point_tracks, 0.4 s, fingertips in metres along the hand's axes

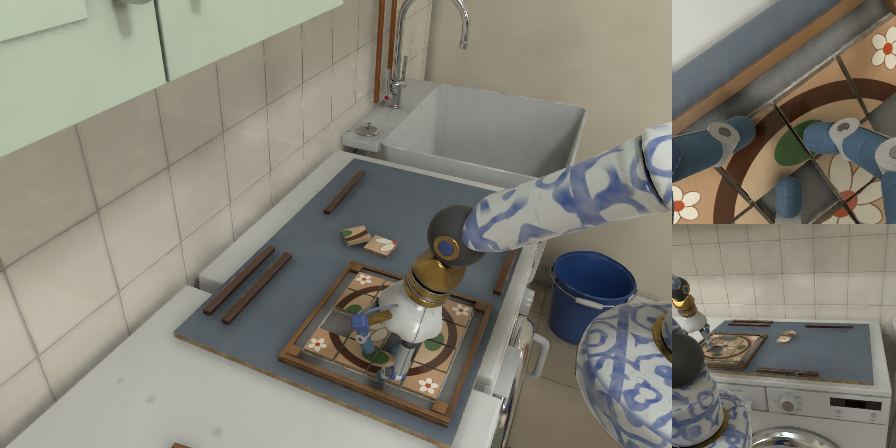R 69 192 810, -30 71 64, -1 -67 74, 39, tips 0 -29 147, 19 11 145, -25 18 147. Base. Camera 651, 2 -83 -55
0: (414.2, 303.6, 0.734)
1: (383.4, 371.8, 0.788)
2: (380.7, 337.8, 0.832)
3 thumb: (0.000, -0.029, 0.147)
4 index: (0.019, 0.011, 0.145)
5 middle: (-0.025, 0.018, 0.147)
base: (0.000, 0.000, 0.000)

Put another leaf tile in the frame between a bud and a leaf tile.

0: (414.2, 303.8, 0.734)
1: (383.8, 377.1, 0.783)
2: (380.3, 333.4, 0.839)
3 thumb: (0.000, -0.036, 0.146)
4 index: (0.031, 0.018, 0.147)
5 middle: (-0.031, 0.018, 0.147)
